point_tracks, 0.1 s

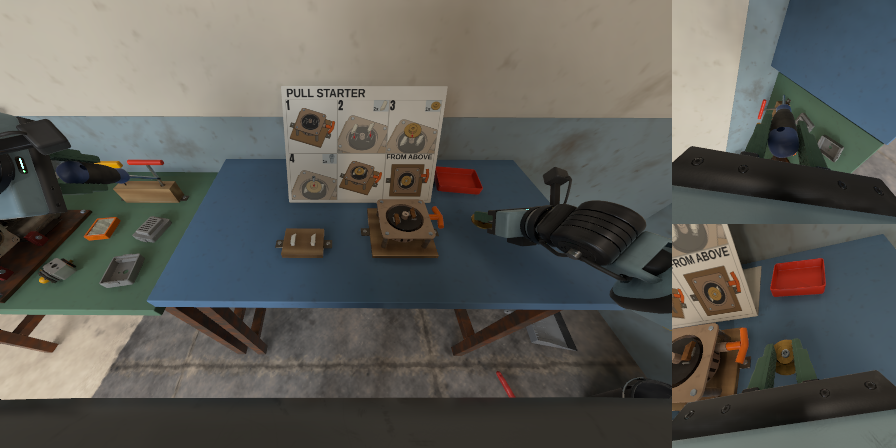R 353 -20 526, -8 -16 98, 99 -8 7, 23. L -383 -78 349, -11 -16 98, 12 98 17, 33. Base. Head 0 50. Camera 473, 0 -64 -76
0: (534.3, 222.3, 0.408)
1: (476.7, 215.1, 0.525)
2: (494.1, 213.8, 0.528)
10: (-22.1, 165.7, 0.231)
11: (94.7, 189.8, 0.354)
12: (84.2, 155.3, 0.345)
base: (0.000, 0.000, 0.000)
head: (-0.001, 0.871)

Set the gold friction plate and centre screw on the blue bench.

0: (526.9, 235.5, 0.435)
1: (476.3, 225.2, 0.552)
2: (491.1, 224.5, 0.554)
10: (-22.2, 165.6, 0.231)
11: (93.7, 186.8, 0.353)
12: (85.0, 158.2, 0.345)
